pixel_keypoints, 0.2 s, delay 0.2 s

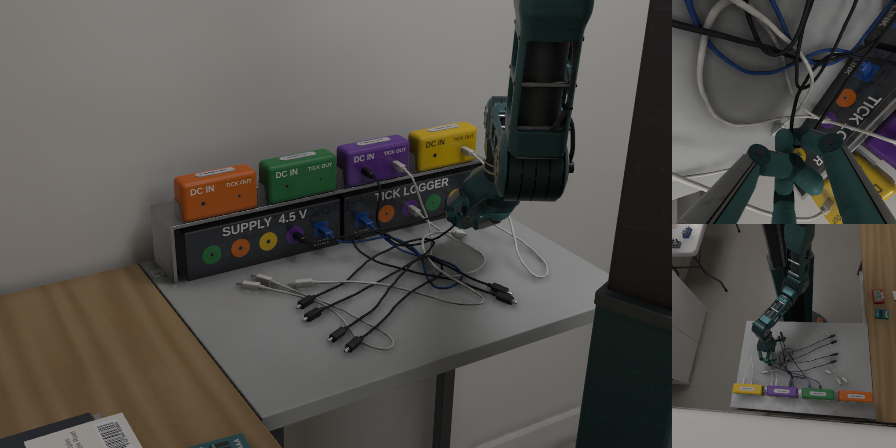R 222 -3 1623, -32 45 83, -37 -87 33, 15, tips 0 30 106, 5 3 149, 10 -6 136. Base. Camera 1563, 0 -90 -43

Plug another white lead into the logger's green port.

R656449498628510499621488498t500499500i490497494m497501503 B500500500
